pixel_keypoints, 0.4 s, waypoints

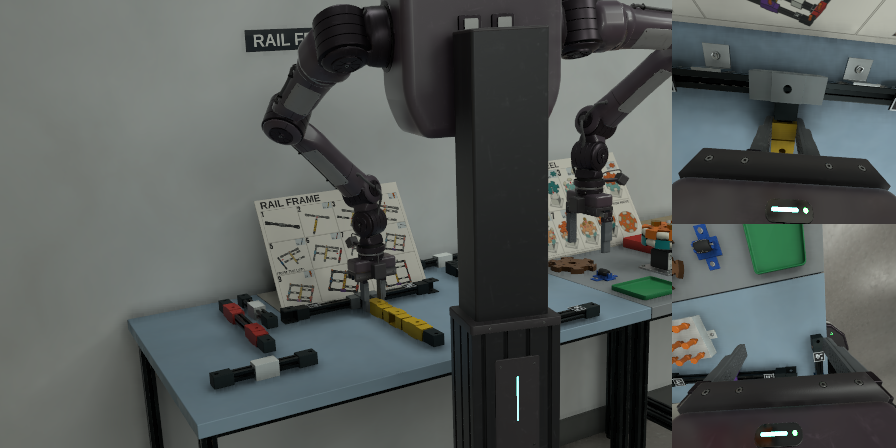R 598 44 1777, 6 98 21, 35 18 -92, 110. L 92 198 1833, 6 98 20, 90 -14 41, 30. Base. Camera 602, -6 -98 -21

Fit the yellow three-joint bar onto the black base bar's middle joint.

R750452499732518500768534500 L532549504542617503526622505 B500500500
